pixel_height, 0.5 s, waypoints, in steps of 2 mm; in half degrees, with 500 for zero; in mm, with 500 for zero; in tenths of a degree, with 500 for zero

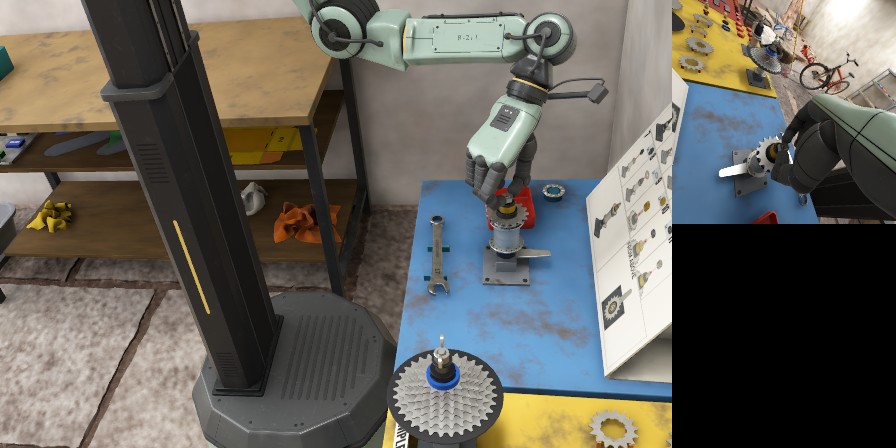R 175 714 904, -4 100 -3, -76 -5 -65, 6, tips 22 36 128, 24 70 131, 8 52 89, -13 48 80. Base. Camera 1679, -9 62 78, 99 14 0

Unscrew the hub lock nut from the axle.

R503201483500447499494t503523489i504479487m500500492r500500494 B500500500
